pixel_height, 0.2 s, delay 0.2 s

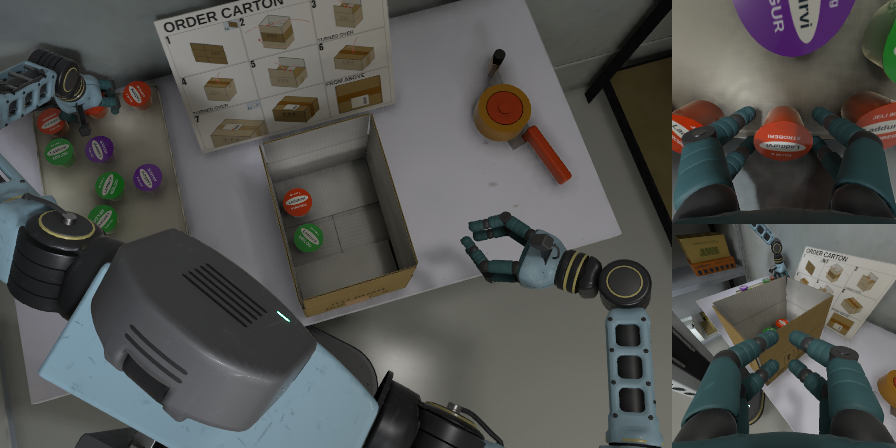R 216 959 230, -81 41 41, 45 0 89, 10, tips 19 -13 132, 19 13 131, -19 13 131, -19 -13 131. L -503 1221 579, -5 98 18, -96 0 -27, 58, tips 18 37 131, 19 -37 131, -19 -37 131, -19 37 131. Base. Camera 1250, 0 97 26, 100 0 0

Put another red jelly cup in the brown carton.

R475239291500500500501t500500500i500500500m500500500r500500500 L093105030500500500497t500494500i500506500m500506500r500494500 B500500500
